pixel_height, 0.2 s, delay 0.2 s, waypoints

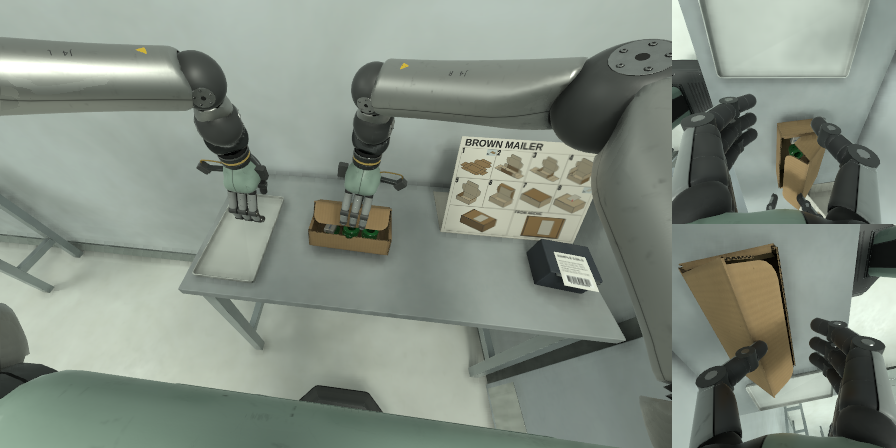R 52 490 433, -8 99 -7, -24 -9 -97, 49, tips 0 -29 144, 23 38 147, 0 38 146, -23 38 146. L -195 466 443, 2 99 14, 19 -14 97, 64, tips 0 42 145, 23 -40 147, 0 -40 146, -23 -40 146. Base. Camera 663, 0 78 63, 100 0 0

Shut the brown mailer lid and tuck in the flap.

R354219151494499498525t500476502i500500499m500501500r500500500 L256201199499500500499t500501500i500500500m500500500r500501500 B500499500
